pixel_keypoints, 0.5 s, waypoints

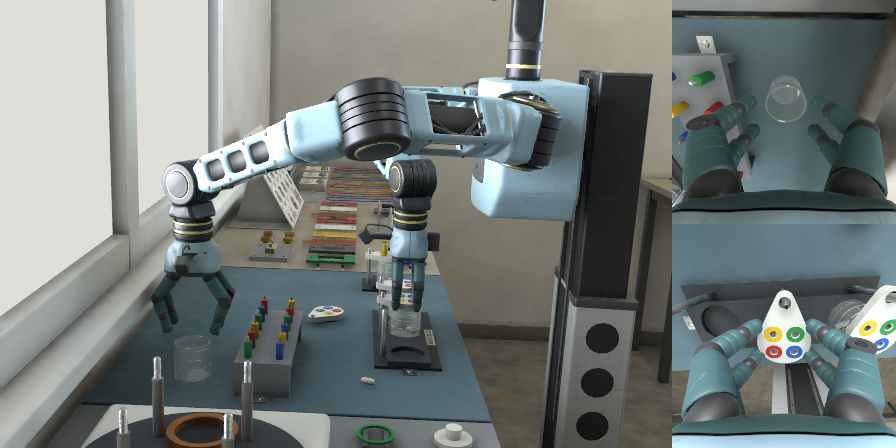R 127 133 1392, -3 96 26, 6 -26 96, 42, tips 19 -29 130, 19 29 131, -19 30 131, -19 -30 131. L -222 152 1198, -3 98 22, -100 -4 2, 57, tips 19 37 131, 19 -36 131, -19 -36 131, -19 37 131. Base. Camera 1313, 3 -98 -22

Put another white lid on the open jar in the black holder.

R572515506570617507568605497t500510498i500483496m500482496r500518495 L358532500332641500383645500t500501500i500500500m500500500r500500500 B499500500
